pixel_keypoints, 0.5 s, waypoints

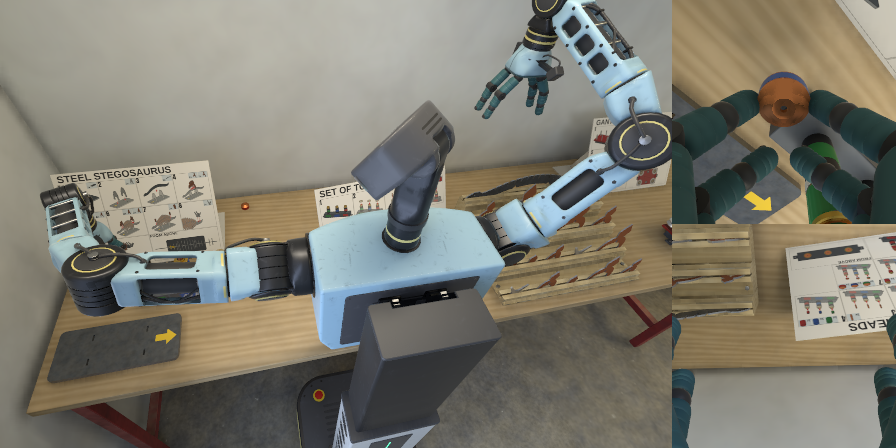R 398 -268 802, -5 68 73, -98 12 -17, 112, tips 19 -66 131, 19 66 131, -19 66 131, -19 -66 131. L -605 100 927, -6 68 74, 53 -60 60, 24, tips 19 20 131, 19 -20 131, -19 -11 128, -19 12 128. Base. Camera 922, 5 -68 -74

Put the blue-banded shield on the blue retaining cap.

R695244500697322500645327500 L276478425303525424290532440t500493497i500514496m500503499r500496499 B500500500
